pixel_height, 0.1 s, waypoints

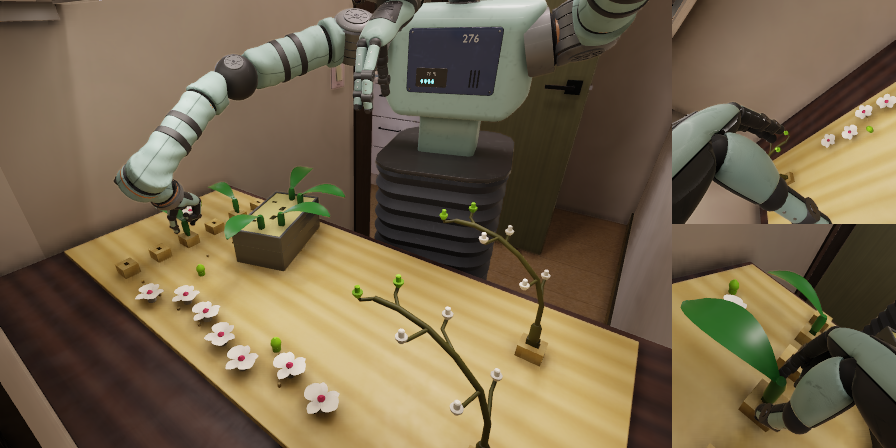R -359 414 745, -26 95 15, 54 2 84, 18, tips 13 18 104, 13 60 105, 5 36 62. L 50 97 526, 0 100 0, 41 0 91, 81, tips 13 10 103, 18 -89 104, 3 -89 105. Base. Camera 474, -1 49 87, 100 3 0

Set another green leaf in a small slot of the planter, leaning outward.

R184224061499500501494t500505500i500497500m500500500 L374095377500500500500 B500500500
